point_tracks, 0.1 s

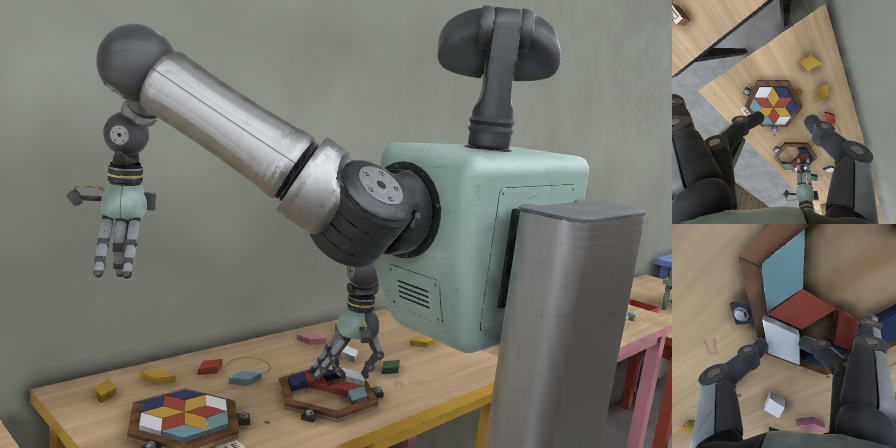R 39 326 1436, -10 97 21, -97 -5 -22, 34, tips 0 -28 144, 23 88 141, 0 24 146, -23 83 144. L -387 69 1181, -9 98 20, -15 -21 97, 47, tips 0 34 145, 23 -103 129, 0 -31 147, -23 -103 129. Base. Camera 646, 10 -97 -20
0: (358.1, 319.0, 1.412)
1: (364.2, 370.1, 1.442)
2: (340.5, 370.0, 1.431)
3: (0.000, -0.028, 0.144)
4: (0.023, 0.088, 0.141)
5: (0.000, 0.024, 0.146)
6: (-0.023, 0.083, 0.144)
10: (123.9, 196.3, 1.157)
11: (125.2, 256.3, 1.213)
12: (119.0, 266.3, 1.148)
13: (0.000, 0.034, 0.145)
14: (0.023, -0.103, 0.129)
15: (0.000, -0.031, 0.147)
16: (-0.023, -0.103, 0.129)
base: (0.000, 0.000, 0.000)

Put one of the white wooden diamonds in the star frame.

0: (358.2, 318.9, 1.412)
1: (361.2, 370.0, 1.441)
2: (343.8, 369.9, 1.432)
3: (0.000, -0.021, 0.143)
4: (0.023, 0.090, 0.140)
5: (0.000, 0.015, 0.143)
6: (-0.023, 0.088, 0.140)
10: (124.1, 196.2, 1.157)
11: (125.3, 256.3, 1.213)
12: (119.1, 266.1, 1.148)
13: (0.000, 0.033, 0.145)
